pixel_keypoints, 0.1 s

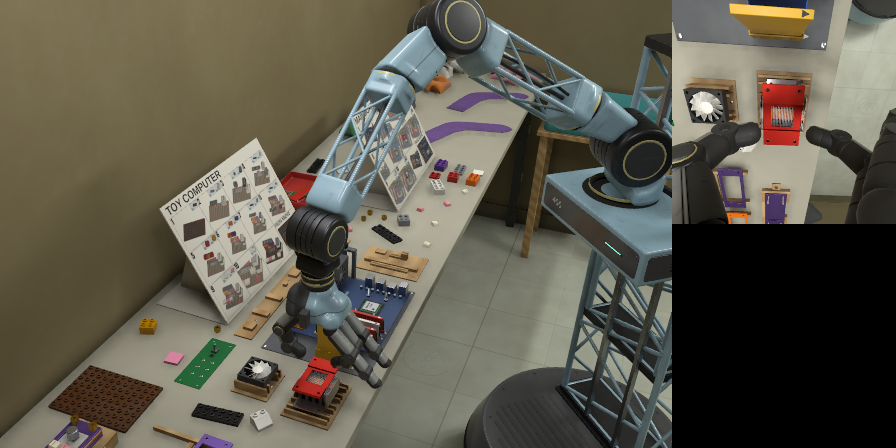R -33 256 1392, 0 86 51, 92 20 -33, 51, tips 0 -38 160, 30 122 159, 0 36 162, -30 125 157. Camera 1015, 1 -87 -50

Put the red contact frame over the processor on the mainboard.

R480629502463696502499713501t500500499i500503497m500500500r500499501
